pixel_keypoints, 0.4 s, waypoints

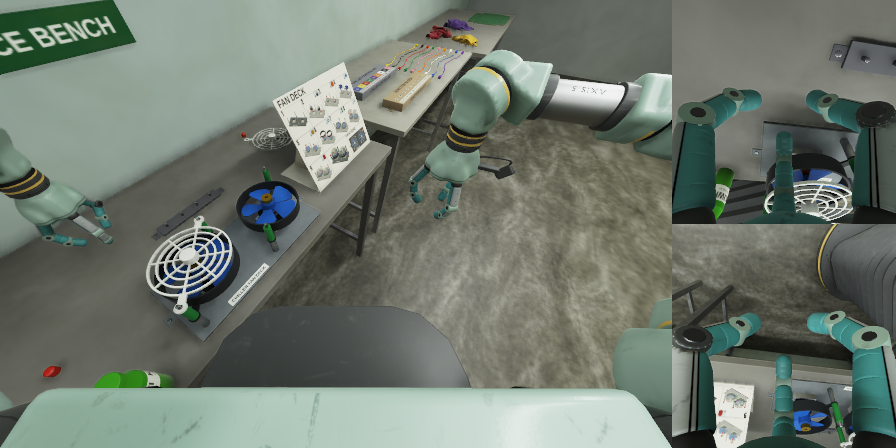R 224 -51 517, 0 62 79, -81 47 -37, 50, tips 0 -33 147, 29 17 147, -29 16 147. L -578 26 542, 0 62 78, -9 -78 62, 48, tips 0 32 146, 28 -16 146, -28 -16 146. Base. Head 0 52. Camera 583, 0 -62 -79

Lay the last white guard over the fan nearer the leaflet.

R617399501604457497586474501t500500500i500500500m500500500 L212462501269500496255530505t500500500i500500500m500500500 B523500483
